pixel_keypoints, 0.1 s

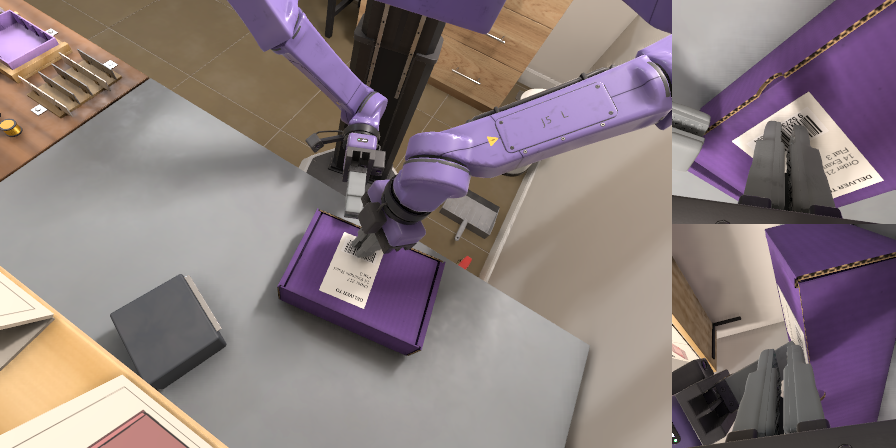R 30 -25 610, -11 93 -35, -6 34 94, 8. L 47 37 589, -36 50 79, 32 86 -41, 8. Base. Camera 618, 12 -46 -88

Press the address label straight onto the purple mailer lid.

R523387500517472496515482504 L564470490531543490524515493 B500500500
